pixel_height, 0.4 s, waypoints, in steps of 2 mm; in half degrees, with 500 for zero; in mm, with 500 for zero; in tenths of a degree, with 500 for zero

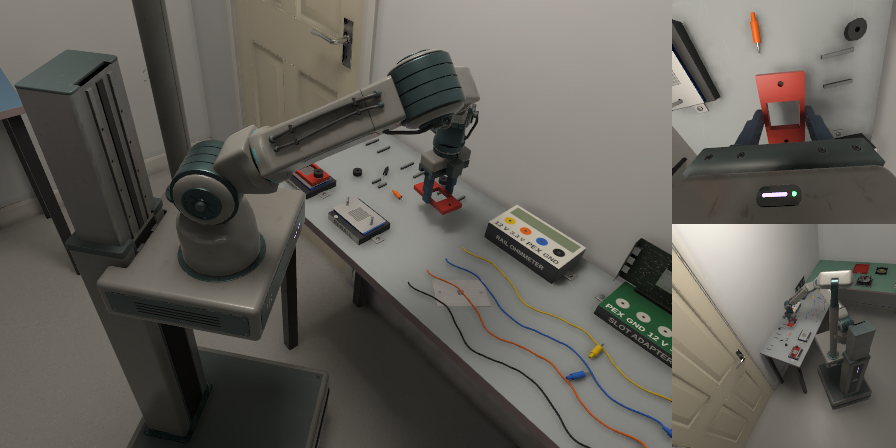R 274 741 957, 0 100 0, 87 0 50, 57. Base. Camera 1617, 2 66 75, 100 -4 0

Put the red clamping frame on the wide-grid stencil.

R406185453500493501494 B500500500
